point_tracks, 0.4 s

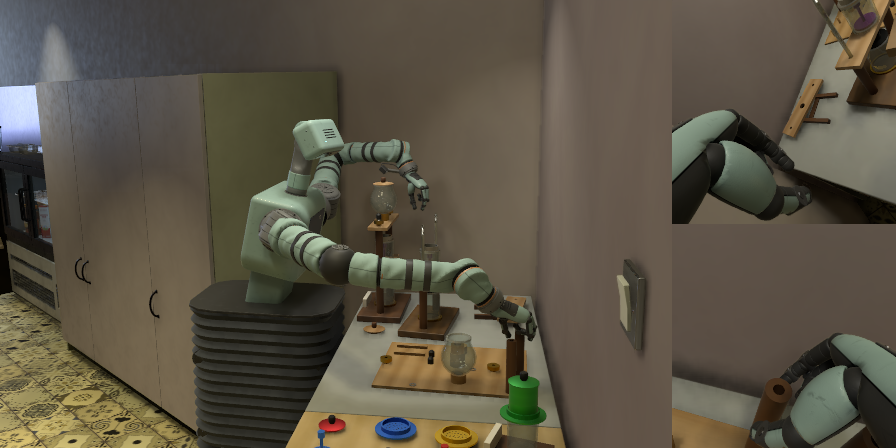R 422 256 1626, 24 78 58, 89 6 -44, 23, tips 13 14 104, 13 63 105, 6 37 62. L 272 -57 2337, 3 98 19, -70 -12 70, 9, tips 13 -24 105, 13 -55 105, 5 -36 62. Base. Camera 697, -3 -98 -20
0: (514.1, 297.2, 1.556)
1: (509.3, 333.4, 1.636)
2: (528.2, 335.9, 1.616)
3: (0.013, 0.014, 0.104)
4: (0.013, 0.063, 0.105)
5: (0.006, 0.037, 0.062)
10: (417.4, 169.6, 2.314)
11: (414.1, 205.3, 2.347)
12: (421.1, 206.3, 2.327)
13: (0.013, -0.024, 0.105)
14: (0.013, -0.055, 0.105)
15: (0.005, -0.036, 0.062)
base: (0.000, 0.000, 0.000)

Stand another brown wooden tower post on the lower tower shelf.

0: (514.2, 297.9, 1.557)
1: (510.0, 334.2, 1.636)
2: (527.7, 336.5, 1.618)
3: (0.013, 0.017, 0.104)
4: (0.013, 0.062, 0.105)
13: (0.013, -0.023, 0.105)
15: (0.005, -0.036, 0.063)
